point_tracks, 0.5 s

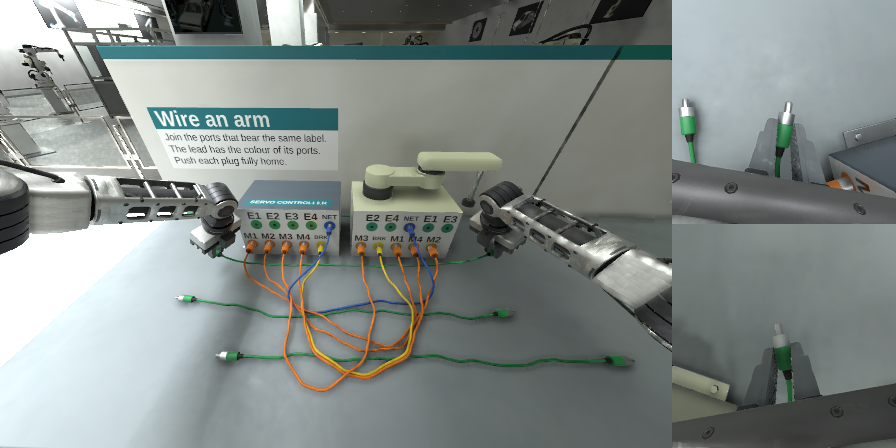R 432 73 615, 41 60 69, 44 53 -72, 16. L -334 75 623, -40 60 69, 45 -53 72, 15. Base. Head 3 36. Camera 498, 0 -81 -59
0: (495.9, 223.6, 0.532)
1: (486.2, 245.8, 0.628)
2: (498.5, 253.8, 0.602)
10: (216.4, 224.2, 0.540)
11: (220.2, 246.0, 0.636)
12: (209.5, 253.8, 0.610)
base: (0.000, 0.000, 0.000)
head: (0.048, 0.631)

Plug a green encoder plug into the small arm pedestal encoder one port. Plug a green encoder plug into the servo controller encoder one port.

0: (514.3, 211.5, 0.452)
1: (494.0, 237.2, 0.553)
2: (503.5, 240.9, 0.542)
10: (200.0, 211.5, 0.474)
11: (212.7, 236.0, 0.576)
12: (204.3, 239.3, 0.565)
